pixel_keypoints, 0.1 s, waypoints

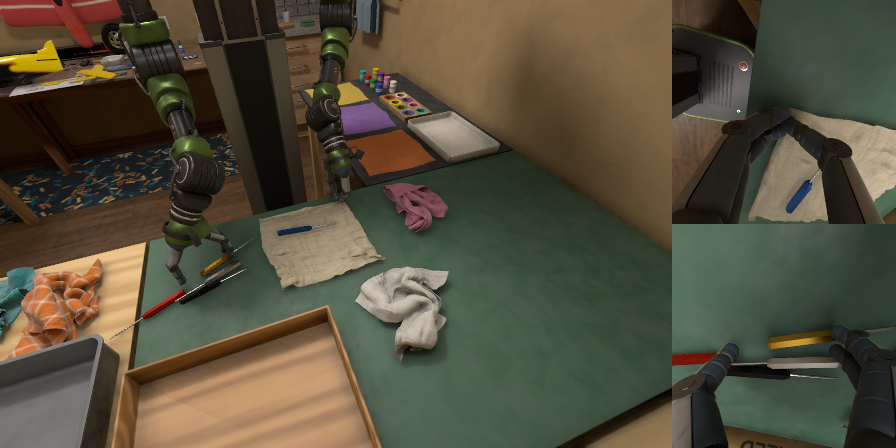R -317 97 735, 3 72 70, 70 -51 49, 102, tips 0 -60 146, 12 59 147, -12 59 147. L 14 -83 908, 7 77 63, 48 53 -70, 0, tips 0 5 146, 12 -2 147, -12 -3 147. Base. Camera 600, -4 -71 -70

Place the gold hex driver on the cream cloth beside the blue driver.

R353503505346579502395534506t500500500i500501500m500501500 L501403502505460500502455500t500472482i500522487m500523487 B500500500
